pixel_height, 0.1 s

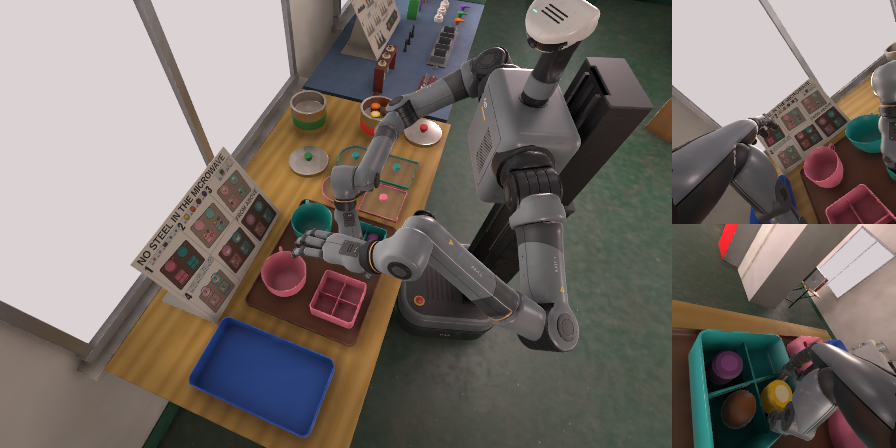R 30 979 575, -15 99 -4, 25 0 -97, 24, tips 16 19 123, 26 75 125, 6 45 63, -14 43 56. L -11 721 383, -22 97 10, 89 25 -39, 96, tips 17 37 107, 32 -130 106, 6 -131 108, -21 -131 103. Base. Camera 1026, -1 83 56, 100 1 0

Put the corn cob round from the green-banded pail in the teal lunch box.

R348242059500500500502t500498500i500500500m500500500r500500500 L321241316499498497500t500500500m500500500r500501500 B500500500
